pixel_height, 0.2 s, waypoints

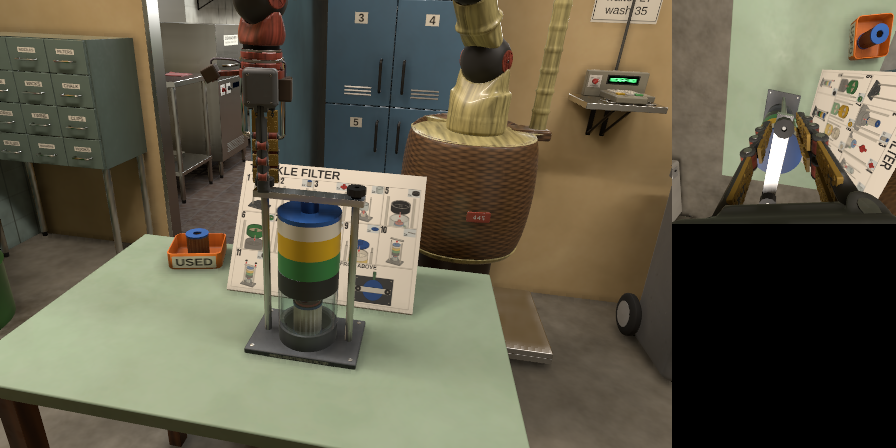R -114 246 765, 0 100 0, -6 -1 100, 40. Camera 572, 1 40 92, 100 -4 0

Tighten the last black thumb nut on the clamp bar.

R264175326500479500500
